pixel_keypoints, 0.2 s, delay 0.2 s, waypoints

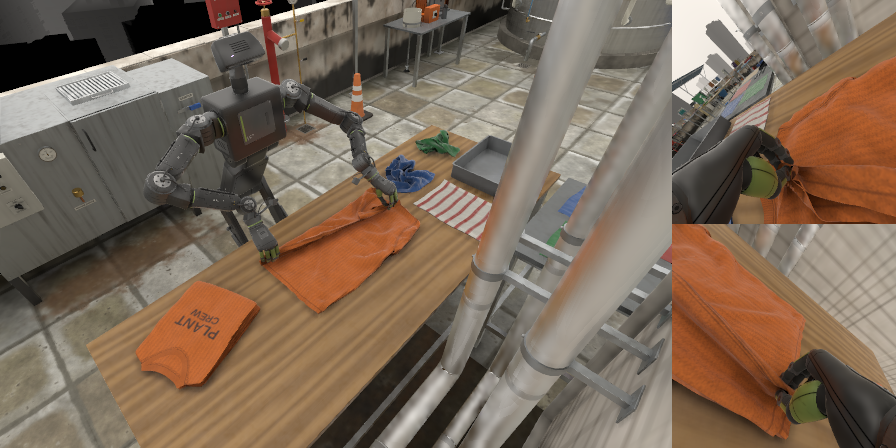R -249 122 1447, 3 73 68, 63 51 -58, 0, tips 17 46 121, 21 60 125, 4 58 124, -13 54 122, -28 56 109. L 222 -79 1618, 16 77 62, -87 -19 46, 0, tips 16 -48 121, 23 -59 125, 4 -58 124, -12 -54 122, -27 -56 109. Base. Camera 1113, -4 -73 -68

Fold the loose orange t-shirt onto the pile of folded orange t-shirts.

R433517502435548502438552501t502518491i499484494m500494498r500500500l500500500 L548444505548477505553478505t503482491i497516493m500506497r500499500l500499500 B500499500
